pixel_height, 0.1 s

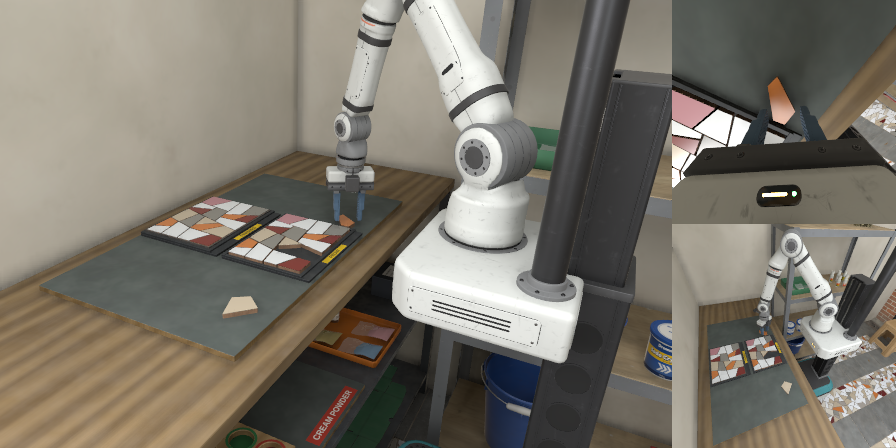R 49 531 1265, 0 100 0, 99 0 14, 45. Base. Camera 573, 1 40 92, 100 -4 0

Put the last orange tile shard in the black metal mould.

R347217034 B500500500
